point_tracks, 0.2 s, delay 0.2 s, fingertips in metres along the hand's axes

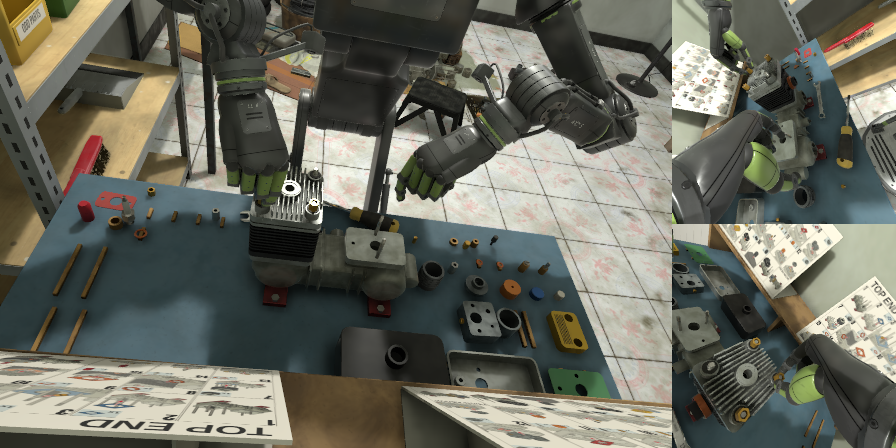R -101 -42 601, -18 65 74, 41 73 -54, 1, tips 15 36 124, 16 58 125, 7 45 63, -10 42 56, -22 42 51. L 143 -53 728, -18 64 75, 94 -12 32, 39, tips 15 -10 124, 15 -84 125, 7 -43 74, -10 -40 66, -21 -39 60. Base. Camera 662, 18 -65 -74
0: (267.6, 121.3, 0.512)
1: (259.6, 187.4, 0.607)
2: (264.5, 198.0, 0.595)
3 thumb: (0.015, 0.036, 0.124)
4 index: (0.016, 0.058, 0.125)
5 middle: (0.007, 0.045, 0.063)
6 ring: (-0.010, 0.042, 0.056)
7 little: (-0.022, 0.042, 0.051)
10: (447.4, 134.5, 0.639)
11: (436.2, 189.9, 0.738)
12: (405.2, 193.2, 0.719)
13 thumb: (0.015, -0.010, 0.124)
14 index: (0.015, -0.084, 0.125)
15 middle: (0.007, -0.043, 0.074)
16 ring: (-0.010, -0.040, 0.066)
17 little: (-0.021, -0.039, 0.060)
base: (0.000, 0.000, 0.000)

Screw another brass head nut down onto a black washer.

0: (268.1, 121.5, 0.512)
1: (261.5, 187.7, 0.607)
2: (262.2, 198.1, 0.595)
3 thumb: (0.017, 0.051, 0.119)
4 index: (0.019, 0.041, 0.119)
5 middle: (0.007, 0.045, 0.062)
6 ring: (-0.011, 0.044, 0.055)
7 little: (-0.021, 0.042, 0.051)
10: (448.0, 134.2, 0.639)
11: (436.6, 189.7, 0.738)
12: (405.5, 193.0, 0.719)
13 thumb: (0.015, -0.009, 0.125)
16 ring: (-0.010, -0.040, 0.065)
